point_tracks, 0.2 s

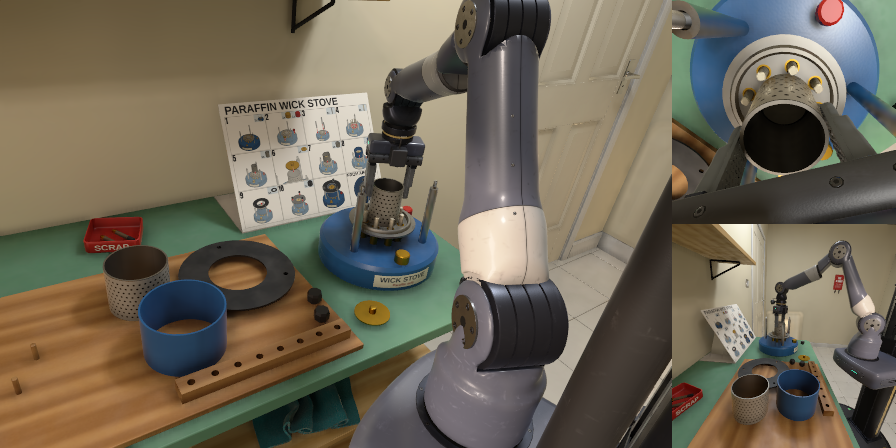R 110 -71 1073, -11 85 52, 99 5 12, 67. Base. Camera 650, 10 -85 -51
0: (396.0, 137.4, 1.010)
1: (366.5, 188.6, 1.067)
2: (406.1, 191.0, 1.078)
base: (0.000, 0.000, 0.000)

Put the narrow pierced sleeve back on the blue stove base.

0: (395.7, 138.0, 1.011)
1: (362.8, 188.9, 1.067)
2: (409.2, 191.7, 1.080)
